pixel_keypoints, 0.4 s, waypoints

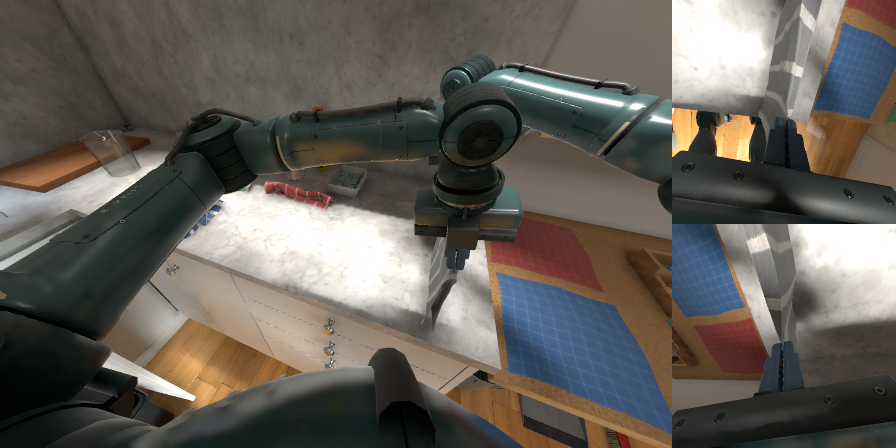R 268 -82 498, 28 70 66, -89 -7 45, 2. L 186 56 348, 26 72 65, 90 6 -43, 2. Base. Head 12 42. Camera 1359, 0 -74 -67

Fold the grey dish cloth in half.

R649368431648449436632450444 L657472412661571407639569419 B500501500 E501500
